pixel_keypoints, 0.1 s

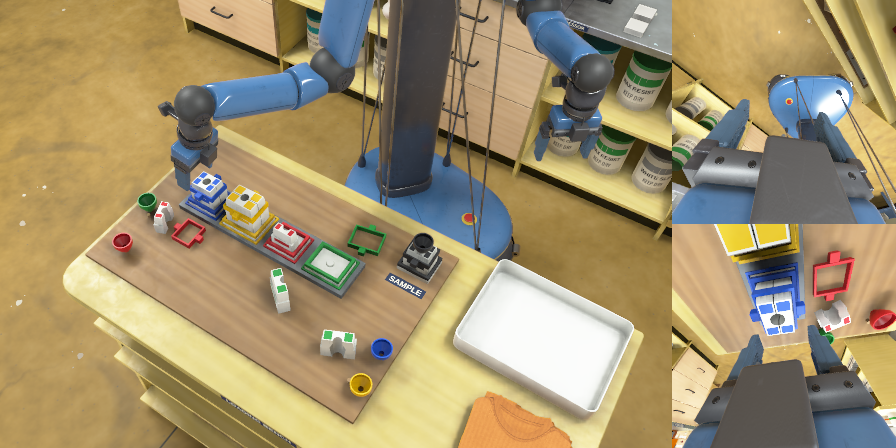R -305 -112 1431, -18 49 85, -53 68 -51, 66. L 502 -161 1472, 1 60 80, -100 6 -4, 94. Base. Camera 1188, 0 -60 -80

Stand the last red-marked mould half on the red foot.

R341375490356405491333450488 L738332500 B500500500
